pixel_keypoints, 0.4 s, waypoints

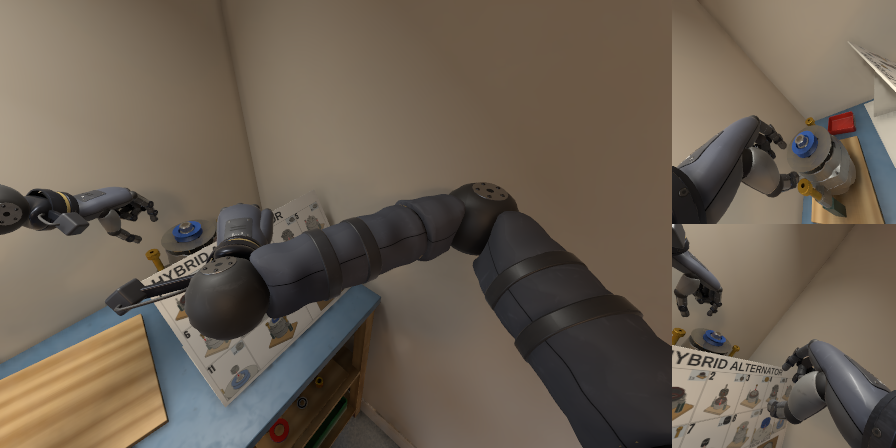R -156 33 458, -12 32 94, -18 -94 29, 32, tips 15 14 124, 15 79 126, 6 44 74, -10 40 66, -21 39 59. L -413 7 575, 7 55 83, -29 81 -51, 24, tips 15 -20 125, 15 -74 125, 6 -43 73, -10 -41 64, -22 -40 58. Base. Camera 618, 0 -80 -60

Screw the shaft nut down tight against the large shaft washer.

R391494500410547501408508498t500500500i500500500m500500500r500500500l500500499 L220463372276526412288491412t500500500i500499501m500500501r499500502l500501501
